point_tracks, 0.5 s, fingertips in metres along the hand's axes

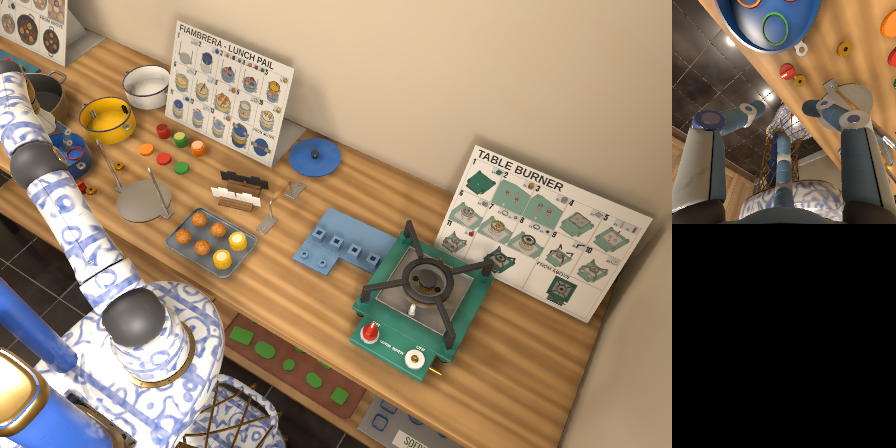R -735 -180 1405, 0 59 81, 99 12 -8, 50, tips 0 -33 147, 28 16 147, -29 17 147. Base. Camera 2079, 1 -58 -81
0: (32.1, 119.4, 1.308)
1: (40.1, 152.3, 1.408)
2: (65.4, 155.2, 1.402)
3 thumb: (0.000, -0.033, 0.147)
4 index: (0.028, 0.016, 0.147)
5 middle: (-0.029, 0.017, 0.147)
base: (0.000, 0.000, 0.000)

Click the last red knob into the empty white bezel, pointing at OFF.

0: (45.5, 141.6, 1.372)
1: (51.8, 171.3, 1.472)
2: (76.3, 174.3, 1.467)
4 index: (0.029, 0.016, 0.147)
